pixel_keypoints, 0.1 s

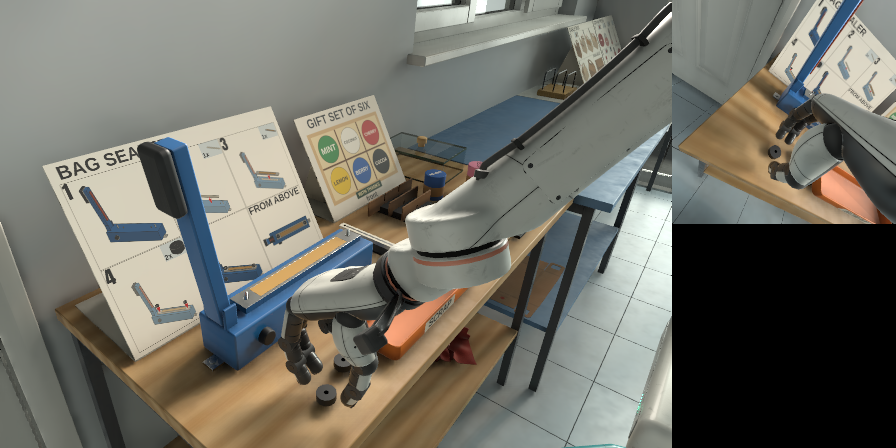R -12 202 627, -3 87 49, -77 -33 54, 46, tips 22 30 176, 34 97 178, 9 98 178, -14 58 92, -30 56 83. Camera 1222, 2 -87 -49

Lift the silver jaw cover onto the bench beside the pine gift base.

R492588471510719475473683473t499503501i500501500m500499500r500500502l501500501
